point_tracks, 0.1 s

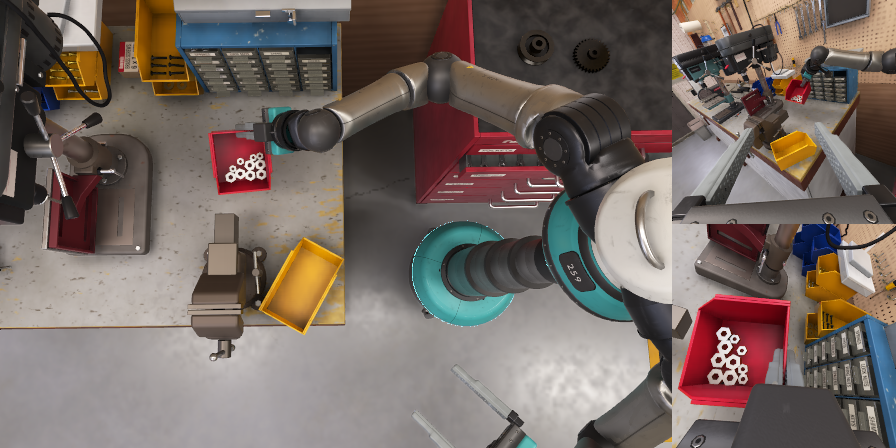R -183 -183 964, -68 -14 72, -6 -97 -24, 2. L 154 254 732, -71 -61 35, 71 -65 29, 80. Camera 1140, 0 -14 -99
0: (278.1, 129.7, 0.878)
1: (241.8, 135.4, 0.966)
2: (240.6, 123.8, 0.961)
10: (505.6, 457.4, 0.689)
11: (460.1, 369.5, 0.746)
12: (416.6, 419.8, 0.718)

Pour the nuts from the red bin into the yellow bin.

0: (289.5, 148.0, 0.867)
1: (248.5, 151.7, 0.950)
2: (246.3, 141.5, 0.944)
10: (505.9, 457.4, 0.689)
11: (460.3, 369.6, 0.746)
12: (416.8, 419.9, 0.717)
